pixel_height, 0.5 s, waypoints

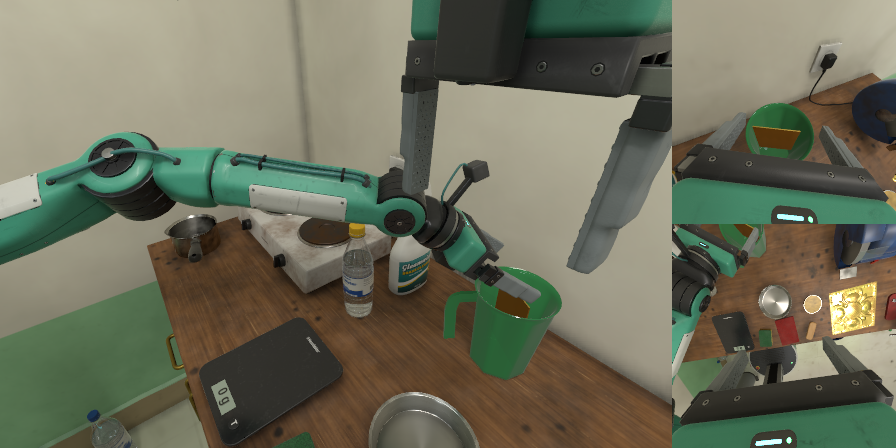R 91 100 187, 0 100 0, 56 0 -83, 110. L 250 323 395, 83 55 -2, -2 -1 -100, 109. Camera 535, -3 51 86, 100 5 0

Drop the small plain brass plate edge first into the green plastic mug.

R484202436500500500500 L491233280500500500501
